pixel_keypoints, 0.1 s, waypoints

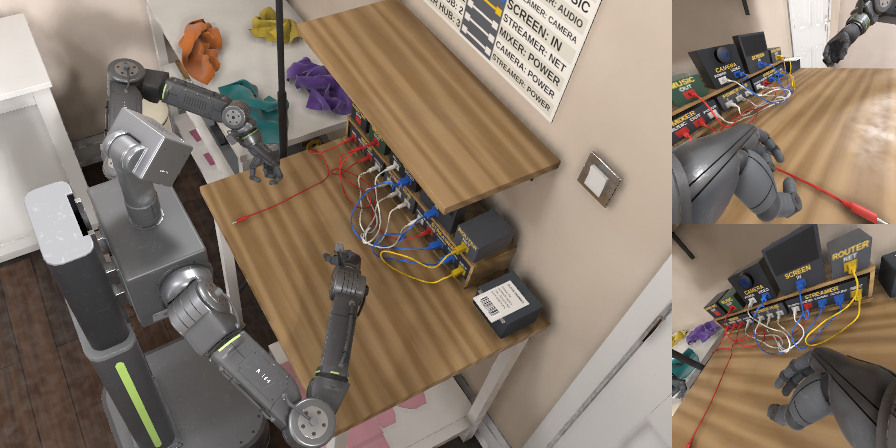R -9 76 1557, -62 -23 75, 78 -8 62, 18, tips 12 24 105, 20 55 105, 5 54 106, -8 34 56, -18 33 50. L -195 -109 1760, -15 91 39, -99 -17 0, 12, tips 14 -22 91, 15 -57 91, 5 -36 62, -8 -34 55, -18 -33 50. Base. Camera 1395, 4 -62 -78

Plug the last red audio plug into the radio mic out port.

R528566500490546501500544498t500500500i499499500m500499500l500500500 L431392489414448493424456489t500500500i499500501m500500500r500500500l500500500 B500500500
